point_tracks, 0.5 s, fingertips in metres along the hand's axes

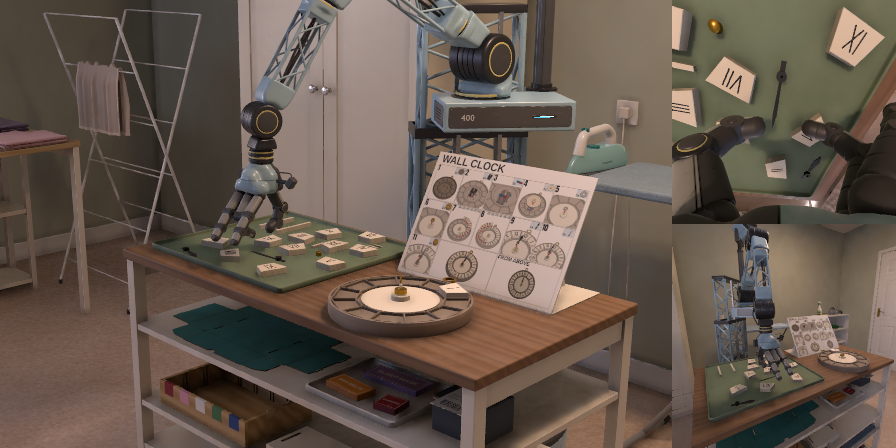R -183 23 2380, -2 97 24, -60 18 -78, 45, tips 0 -35 158, 30 124 157, 0 33 160, -30 125 157. Base. Camera 708, 0 -97 -26
0: (259.9, 184.1, 2.352)
1: (268.3, 230.3, 2.406)
2: (250.7, 235.2, 2.355)
3 thumb: (0.000, -0.035, 0.158)
4 index: (0.030, 0.124, 0.157)
5 middle: (0.000, 0.033, 0.160)
6 ring: (-0.030, 0.125, 0.157)
base: (0.000, 0.000, 0.000)

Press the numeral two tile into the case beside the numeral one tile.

0: (220.2, 180.3, 2.437)
1: (228.4, 224.7, 2.492)
2: (212.9, 229.9, 2.438)
5 middle: (0.000, 0.033, 0.159)
6 ring: (-0.030, 0.124, 0.157)
